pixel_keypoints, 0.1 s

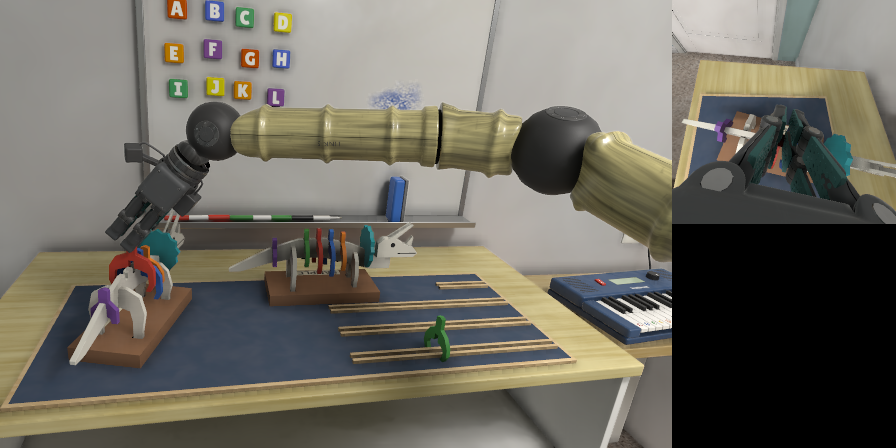R -339 15 785, -70 67 27, 6 -32 95, 7. Base. Camera 485, 8 -94 -33

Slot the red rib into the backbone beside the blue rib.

R336446504289525509295518500
